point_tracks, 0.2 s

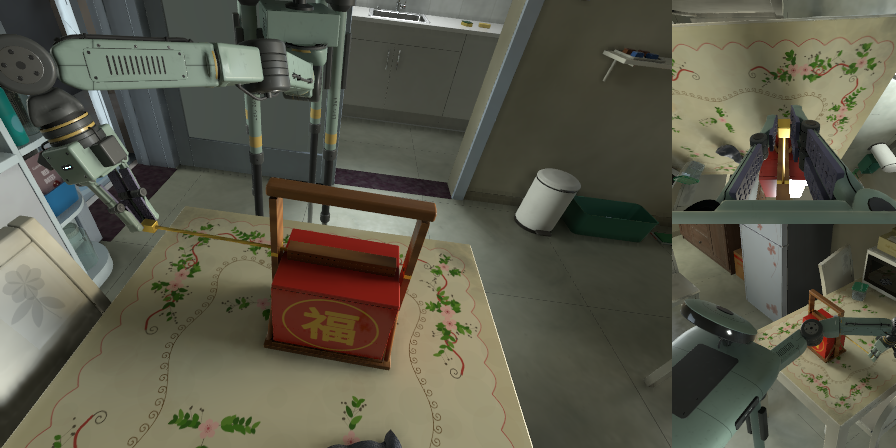R -337 -11 570, 26 78 58, 14 -62 77, 16. Base. Camera 1346, 9 -77 -63
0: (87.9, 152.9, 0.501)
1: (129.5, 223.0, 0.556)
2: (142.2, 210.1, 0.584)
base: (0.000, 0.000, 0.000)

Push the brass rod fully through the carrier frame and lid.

0: (93.0, 154.2, 0.500)
1: (137.5, 221.1, 0.561)
2: (144.4, 213.9, 0.577)
